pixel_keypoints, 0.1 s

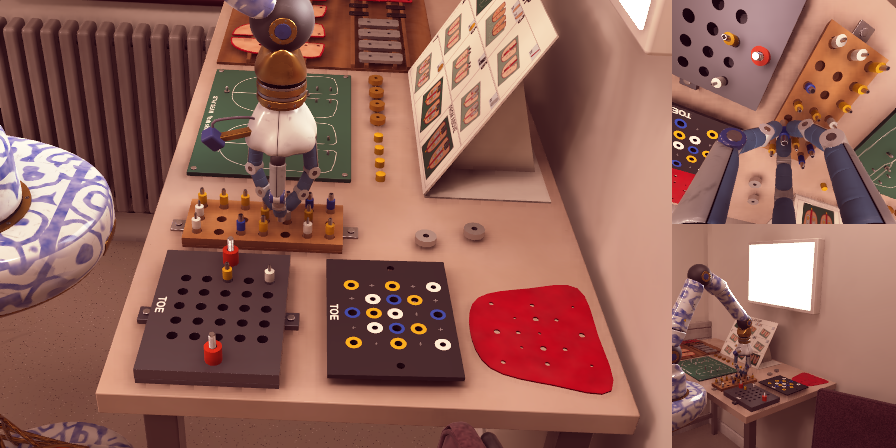R -72 -28 1111, -4 81 58, 6 -58 81, 7, tips 0 -11 146, 10 6 147, -10 6 147. Base. Camera 702, 4 -81 -58

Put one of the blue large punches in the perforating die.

R428354463426486467430473463t500508495i488494494m511494494 B500500500
